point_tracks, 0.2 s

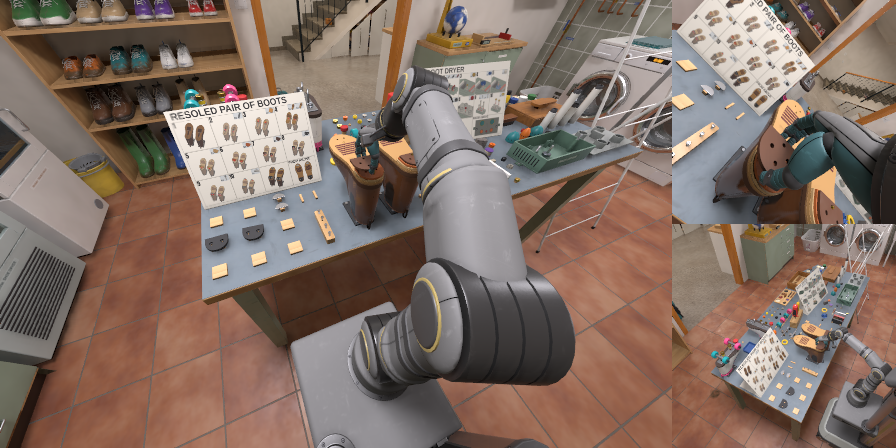R 74 -150 544, -1 63 78, -37 -73 58, 48, tips 13 9 105, 18 69 105, 3 70 105. Base. Head -22 50. Camera 552, 0 -64 -77
0: (372.2, 111.0, 0.451)
1: (371.8, 169.4, 0.525)
2: (359.4, 153.7, 0.564)
3: (0.013, 0.009, 0.105)
4: (0.018, 0.069, 0.105)
5: (0.003, 0.070, 0.105)
base: (0.000, 0.000, 0.000)
head: (-0.382, 0.872)

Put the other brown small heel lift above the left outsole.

0: (379.1, 113.4, 0.463)
1: (376.4, 168.4, 0.541)
2: (366.6, 156.2, 0.572)
3: (0.015, 0.037, 0.098)
4: (0.017, 0.051, 0.102)
5: (0.003, 0.058, 0.103)
head: (-0.382, 0.871)
